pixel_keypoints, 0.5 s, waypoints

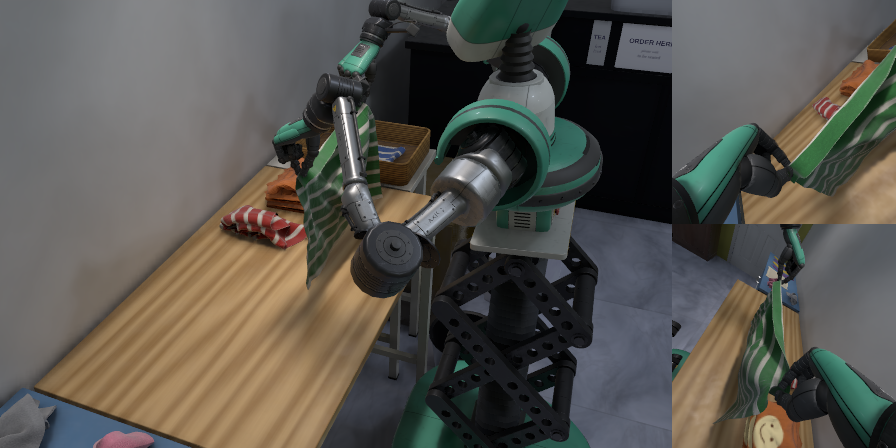R 61 -298 1633, 3 84 55, -68 42 -60, 0, tips 16 42 122, 16 56 124, 7 45 63, -10 43 56, -22 42 51. L -69 -107 1342, 2 84 55, 83 29 -47, 0, tips 15 -42 123, 16 -55 125, 7 -45 63, -11 -43 56, -22 -41 51. Base. Camera 978, -3 -84 -55

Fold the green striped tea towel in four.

R523242499527312499521316499t504529485i506471484m500499500r500500500l500500500 L460337498468422498459418498t504471484i507532482m500500500r500500500l500500500 B500500500
